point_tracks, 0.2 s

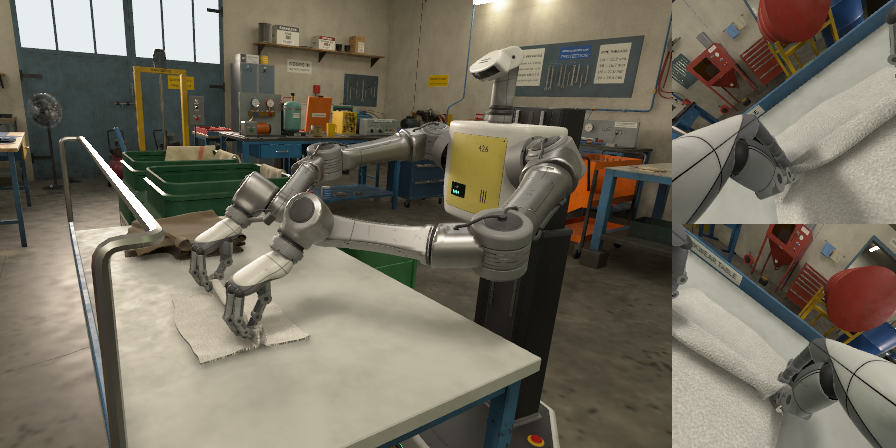R -281 134 1005, -7 97 24, -84 7 -54, 0, tips 18 48 132, 25 62 137, 7 60 136, -11 53 131. L -163 190 820, -7 97 25, 84 -8 54, 2, tips 18 -45 132, 18 -63 136, 5 -61 135, -11 -56 132. Base. Camera 1236, 4 -96 -26
0: (211.9, 231.3, 0.976)
1: (216.0, 281.3, 1.010)
2: (207.3, 282.6, 1.000)
3: (0.018, 0.048, 0.132)
4: (0.025, 0.062, 0.137)
5: (0.007, 0.060, 0.136)
6: (-0.011, 0.053, 0.131)
10: (248.4, 264.2, 0.790)
11: (252.6, 323.8, 0.826)
12: (241.6, 326.2, 0.814)
13: (0.018, -0.045, 0.132)
14: (0.018, -0.063, 0.136)
15: (0.005, -0.061, 0.135)
16: (-0.011, -0.056, 0.132)
base: (0.000, 0.000, 0.000)

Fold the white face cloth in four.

0: (212.3, 232.8, 0.978)
1: (216.4, 282.7, 1.013)
2: (207.8, 284.0, 1.002)
3: (0.020, 0.068, 0.122)
4: (0.022, 0.044, 0.129)
5: (0.006, 0.051, 0.131)
6: (-0.011, 0.056, 0.131)
10: (248.5, 266.1, 0.791)
11: (252.3, 325.7, 0.826)
12: (242.1, 328.0, 0.815)
13: (0.022, -0.076, 0.116)
14: (0.021, -0.040, 0.126)
15: (0.006, -0.051, 0.130)
16: (-0.011, -0.056, 0.131)
